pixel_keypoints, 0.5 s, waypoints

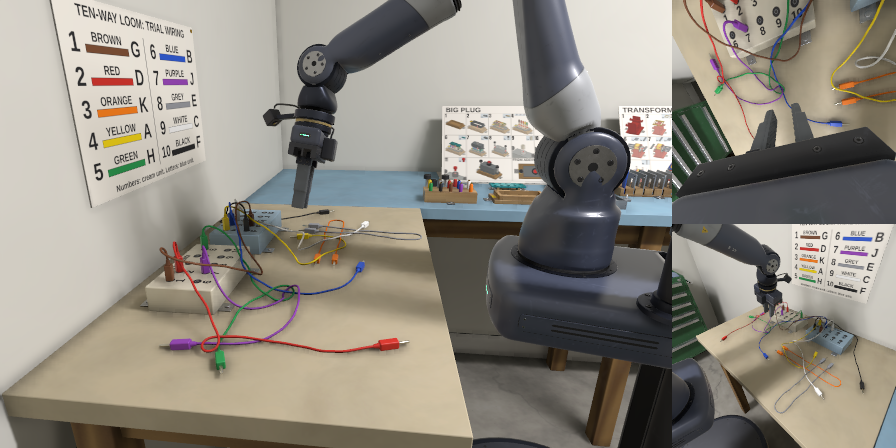R -62 -40 728, -17 98 9, 11 -7 99, 24. Base. Camera 349, -1 -95 -32

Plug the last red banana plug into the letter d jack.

R459393309491513314491506325 B500500500
